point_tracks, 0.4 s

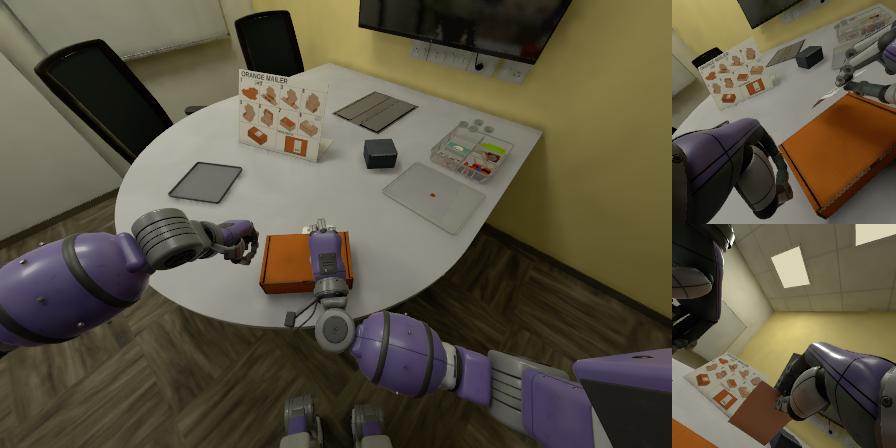R -40 20 530, -9 -37 93, -5 -93 -37, 0, tips 15 42 123, 23 53 125, 7 53 125, -10 43 56. L -198 75 535, 10 67 73, -9 74 -67, 0, tips 17 -40 106, 19 -51 107, 7 -44 68, -10 -41 60. Base. Head -6 52. Camera 1362, 0 -62 -79
0: (319.6, 257.3, 0.419)
1: (318.4, 235.3, 0.534)
2: (317.7, 227.6, 0.526)
3: (0.015, 0.042, 0.123)
4: (0.023, 0.053, 0.125)
5: (0.007, 0.053, 0.125)
6: (-0.010, 0.043, 0.056)
10: (230.0, 220.3, 0.447)
11: (250.8, 258.0, 0.528)
12: (253.7, 251.1, 0.542)
13: (0.017, -0.040, 0.106)
14: (0.019, -0.051, 0.107)
15: (0.007, -0.044, 0.068)
16: (-0.010, -0.041, 0.060)
base: (0.000, 0.000, 0.000)
head: (-0.105, 0.907)

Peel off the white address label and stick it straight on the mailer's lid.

0: (320.1, 256.7, 0.420)
1: (318.8, 235.0, 0.535)
2: (318.1, 227.3, 0.528)
3: (0.016, 0.052, 0.120)
4: (0.022, 0.048, 0.122)
5: (0.006, 0.047, 0.122)
10: (230.6, 219.9, 0.448)
11: (251.3, 257.7, 0.529)
12: (254.1, 250.7, 0.543)
13: (0.017, -0.041, 0.105)
14: (0.020, -0.050, 0.107)
base: (-0.031, 0.030, -0.044)
head: (-0.105, 0.906)
